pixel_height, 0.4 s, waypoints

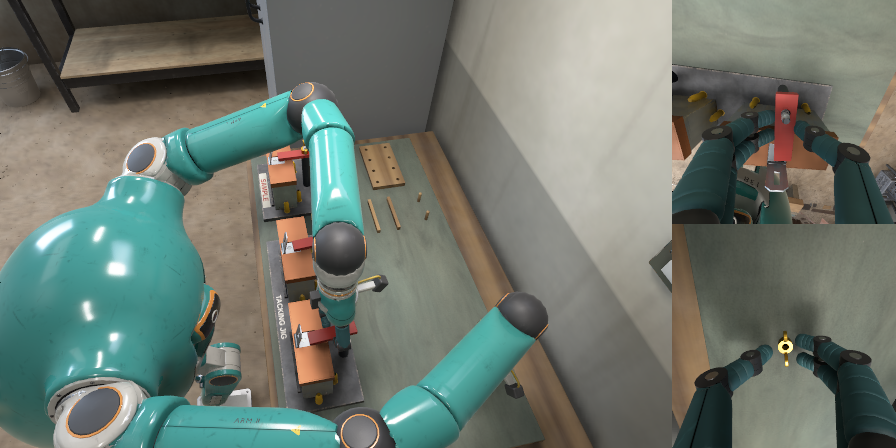R 263 814 282, -5 100 -1, -94 -5 -33, 25, tips 0 -21 145, 12 20 146, -12 21 146. L 7 714 322, -2 100 -4, 27 -4 -96, 18, tips 0 19 145, 12 -17 147, -12 -17 147. Base. Camera 854, 1 79 61, 100 -1 0

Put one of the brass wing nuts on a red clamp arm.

R469374029500500500487t500506500i500492500m500494500 L334327150500500500512t500505500i500493500m500494500 B500500500
